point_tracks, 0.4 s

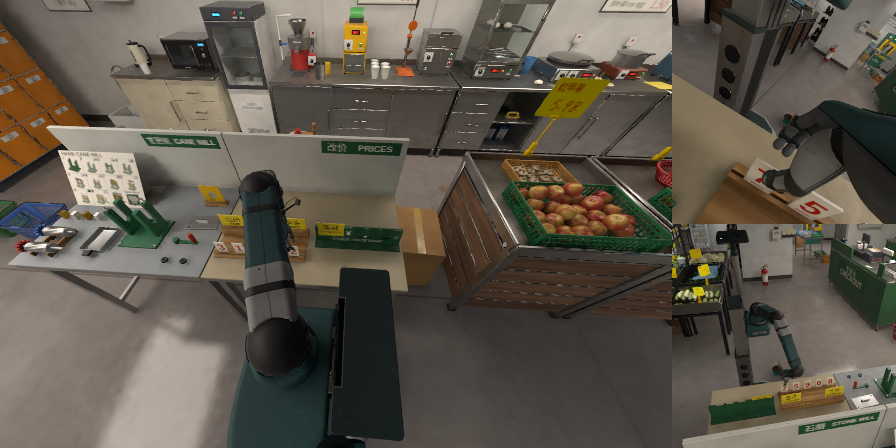R -196 88 985, 25 63 73, -7 77 -64, 29, tips 16 25 125, 24 68 125, 7 69 125. Base. Head -86 50. Camera 1710, 0 -64 -77
0: (278.6, 226.0, 0.897)
1: (291.5, 238.6, 1.000)
2: (289.3, 247.7, 0.969)
3: (0.016, 0.025, 0.125)
4: (0.024, 0.068, 0.125)
5: (0.007, 0.069, 0.125)
base: (0.000, 0.000, 0.000)
head: (-1.502, 0.874)

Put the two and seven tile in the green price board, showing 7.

0: (278.6, 226.2, 0.899)
1: (291.5, 238.8, 1.002)
2: (289.3, 247.9, 0.970)
3: (0.016, 0.024, 0.124)
5: (0.007, 0.070, 0.125)
